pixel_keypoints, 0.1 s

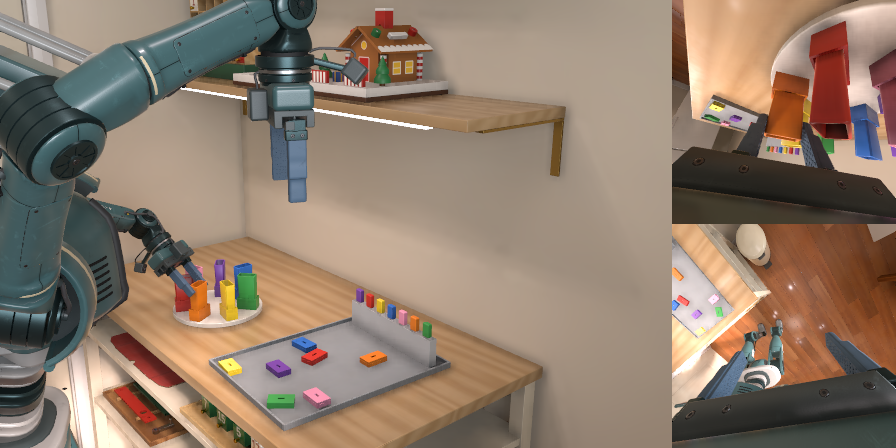R -59 -54 875, 1 96 28, 24 27 -93, 110. L -345 156 1746, 65 75 -6, 39 -27 88, 45. Base. Camera 737, -1 -96 -28

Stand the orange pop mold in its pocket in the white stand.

R449288500 L329538500370584505351602495
